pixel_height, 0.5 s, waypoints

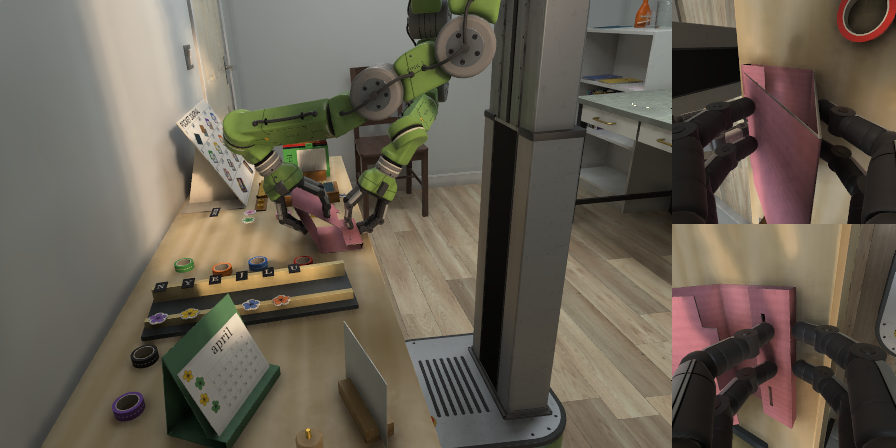R 16 481 1096, -53 85 -5, 84 53 8, 14, tips 19 -15 147, 18 15 147, -18 15 146, -18 -14 146. L -80 428 1025, 53 84 5, -84 54 -8, 47, tips 19 31 146, 18 -31 146, -18 -31 146, -18 31 146. Base. Camera 503, -3 40 92, 100 7 0

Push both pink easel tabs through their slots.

R355223022500500500499t500500500i500500500m500500500r500500500 L317217073499500510499t500500500i500500500m500500500r500500500 B500500500
